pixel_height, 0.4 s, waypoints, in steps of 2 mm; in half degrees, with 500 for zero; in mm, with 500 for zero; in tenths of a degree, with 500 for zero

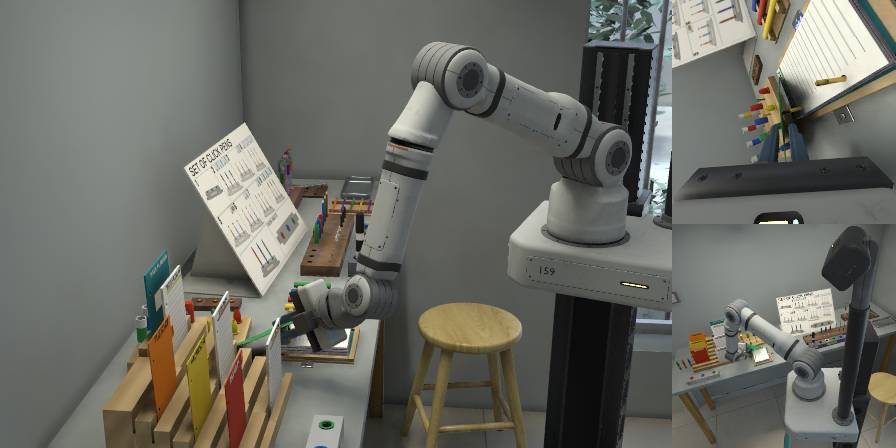R -96 683 1449, -67 50 55, 39 86 -32, 14. Base. Camera 1531, 0 32 95, 100 0 0

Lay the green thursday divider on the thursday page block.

R282328424500500500496 B500500500
